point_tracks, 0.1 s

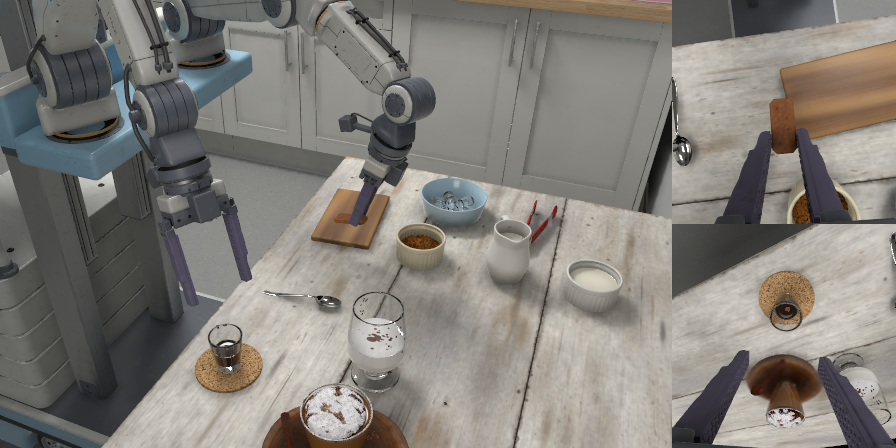R -160 81 882, 22 93 30, 78 -35 52, 72. L 42 -18 1163, -29 71 64, 42 -51 75, 26. Camera 719, 0 -83 -56
0: (192.5, 199.9, 0.846)
1: (187.2, 296.7, 0.858)
2: (246.2, 269.8, 0.906)
10: (380.8, 161.1, 1.086)
11: (363.1, 206.6, 1.180)
12: (353.1, 219.3, 1.145)

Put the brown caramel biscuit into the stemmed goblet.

0: (192.6, 199.9, 0.846)
1: (187.2, 296.7, 0.858)
2: (246.2, 269.7, 0.906)
10: (372.3, 152.8, 1.047)
11: (367.1, 206.9, 1.134)
12: (355.0, 218.3, 1.103)
